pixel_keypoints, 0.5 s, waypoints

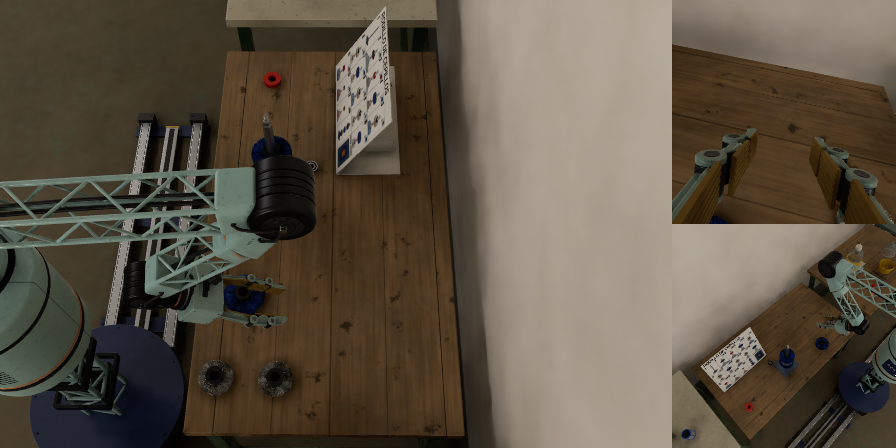R -151 199 1664, 81 19 56, 11 88 -46, 68. Base. Camera 1712, -1 -47 -88

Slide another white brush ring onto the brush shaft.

R391691488436688482429740482
